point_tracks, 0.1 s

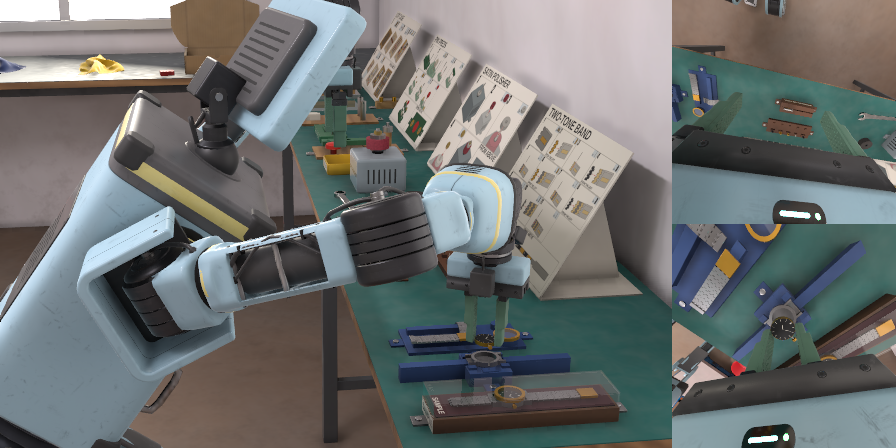R 220 163 1491, 0 95 32, 93 12 -36, 31. L -1 -162 1786, 0 95 31, -13 -31 94, 110. Base. Camera 693, 0 -95 -31
0: (488.1, 257.1, 1.453)
1: (467.3, 330.8, 1.500)
2: (501.2, 336.4, 1.482)
10: (334.0, 63.3, 1.748)
11: (329.5, 123.3, 1.847)
12: (339.2, 139.9, 1.725)
base: (0.000, 0.000, 0.000)

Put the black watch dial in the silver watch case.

0: (488.2, 264.5, 1.459)
1: (477.5, 339.4, 1.500)
2: (491.1, 341.7, 1.493)
10: (334.1, 63.4, 1.748)
11: (329.6, 123.4, 1.847)
12: (339.3, 139.9, 1.725)
